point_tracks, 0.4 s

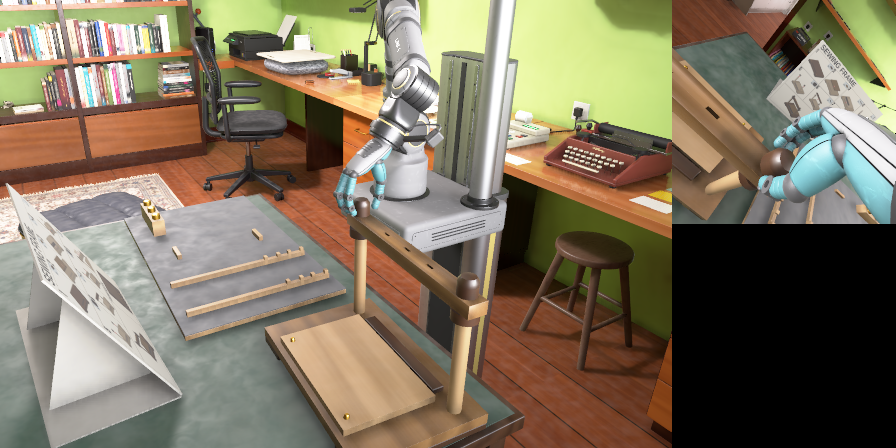R 47 -31 959, 1 91 42, -89 20 -40, 35, tips 13 16 104, 20 62 105, 6 65 105. Base. Camera 620, 0 -91 -42
0: (362.5, 137.9, 0.908)
1: (375.7, 202.1, 0.970)
2: (348.0, 208.0, 0.948)
3: (0.013, 0.016, 0.104)
4: (0.020, 0.062, 0.105)
5: (0.006, 0.065, 0.105)
base: (0.000, 0.000, 0.000)

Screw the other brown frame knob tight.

0: (362.5, 137.2, 0.909)
1: (364.9, 198.6, 0.984)
2: (357.1, 210.6, 0.936)
4: (0.020, 0.063, 0.105)
5: (0.006, 0.064, 0.105)
